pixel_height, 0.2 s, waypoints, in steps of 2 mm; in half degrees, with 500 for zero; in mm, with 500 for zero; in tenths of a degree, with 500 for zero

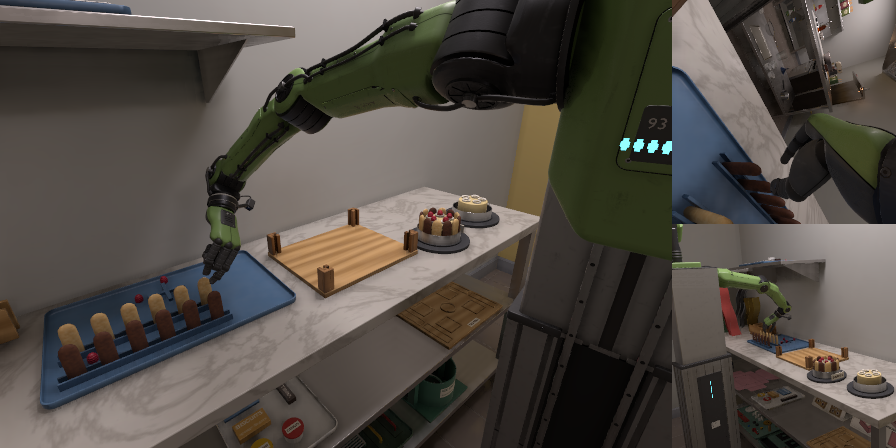R -276 375 628, -47 82 -33, 59 2 -80, 14, tips 15 26 125, 15 66 125, 6 44 74, -10 40 66. Base. Camera 1323, -1 39 92, 100 3 0

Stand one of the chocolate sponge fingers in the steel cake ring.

R212282463499499499501t500500500i500500500m500500499r500500500 B500500500
